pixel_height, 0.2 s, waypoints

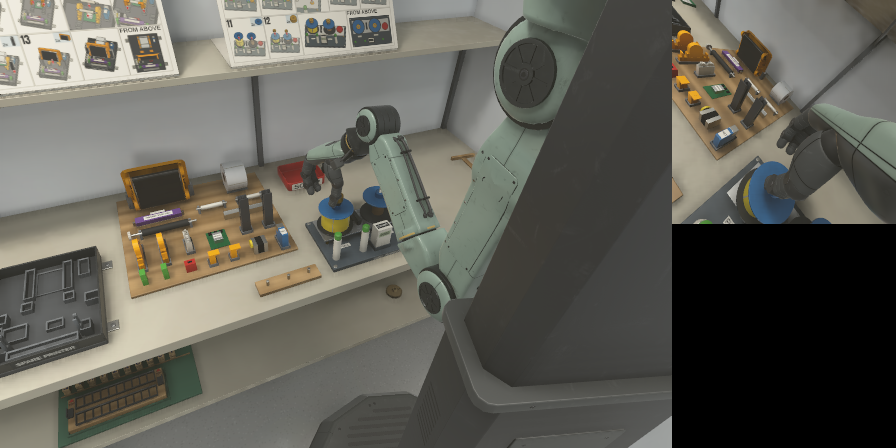R 4 620 806, 0 100 -1, -71 0 71, 48, tips 23 19 149, 31 86 150, 8 87 150, -14 48 80. Base. Camera 747, 4 67 75, 100 -6 0

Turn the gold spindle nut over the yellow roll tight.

R322186128500497500491t496510499i500500500m500500500r500500500 B500500500
